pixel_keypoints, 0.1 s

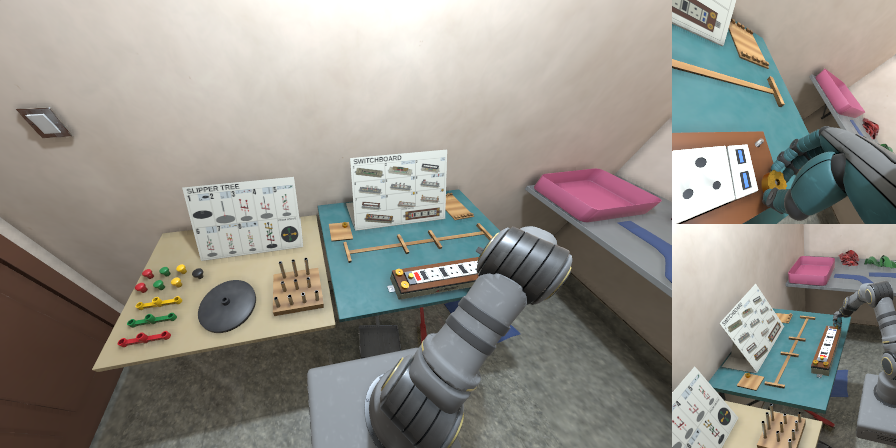R 532 151 751, 0 72 69, 71 -49 51, 16, tips 12 25 104, 20 54 105, 5 54 105. Base. Head -10 44. Camera 694, 0 -72 -69

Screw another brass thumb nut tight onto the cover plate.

R676531499656568503658562496t500500500i500499500m500499500 B500500500
